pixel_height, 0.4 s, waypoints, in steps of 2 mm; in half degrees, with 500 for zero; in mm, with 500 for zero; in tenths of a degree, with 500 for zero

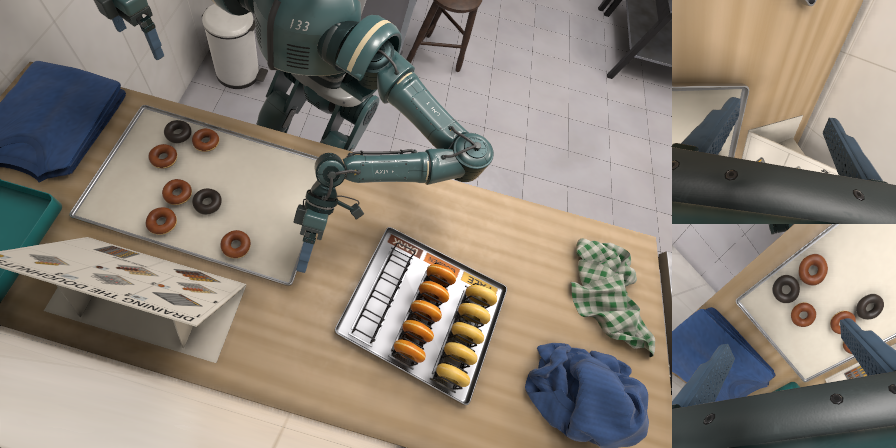R -370 631 708, 0 100 0, 78 0 -62, 110. L 6 829 292, -21 71 -67, -12 -70 -71, 86. Base. Camera 1738, 8 91 41, 100 -9 0

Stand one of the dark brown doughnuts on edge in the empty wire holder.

R138038553500500500500 L250244451487537459500 B500500500
